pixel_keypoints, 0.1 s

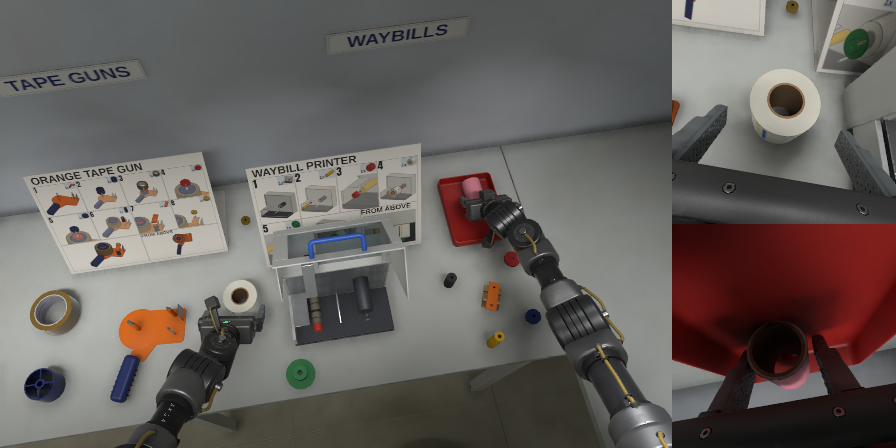R 385 -69 1423, -9 -28 96, -99 15 -5, 56. L -236 206 1222, 1 -28 96, 100 -1 -2, 110. Camera 1293, -2 -43 -90

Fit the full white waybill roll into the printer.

R656474481 L393655521430619519376620519
